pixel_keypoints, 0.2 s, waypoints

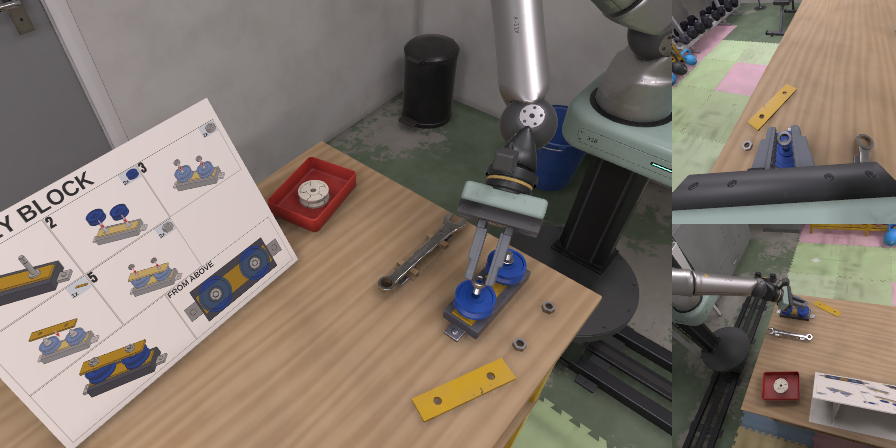R 202 71 700, -31 95 -5, -90 -28 35, 18. Camera 662, -6 -69 -72

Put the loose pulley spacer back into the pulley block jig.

R668455502654580504632570501
